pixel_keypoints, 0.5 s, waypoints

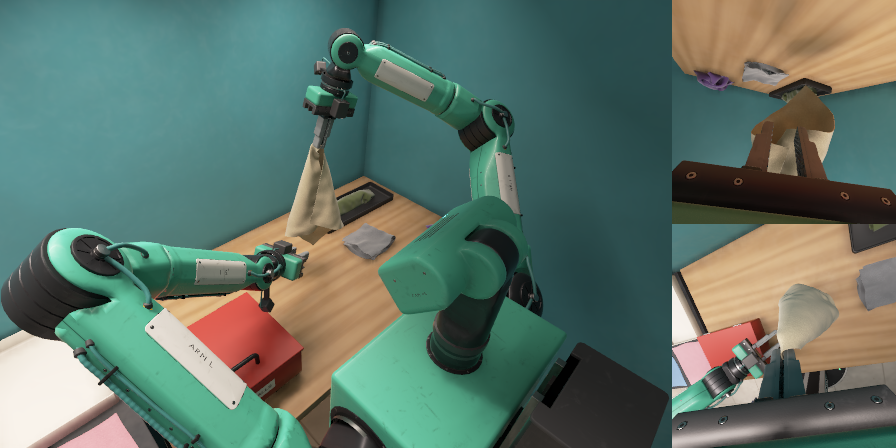R -38 -190 912, -28 81 51, 77 -13 63, 2. L -93 74 980, 37 -11 92, -90 -30 32, 25. Base. Camera 841, 3 -79 -61

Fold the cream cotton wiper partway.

R497301500478377497487377502 L437558500 B500500500
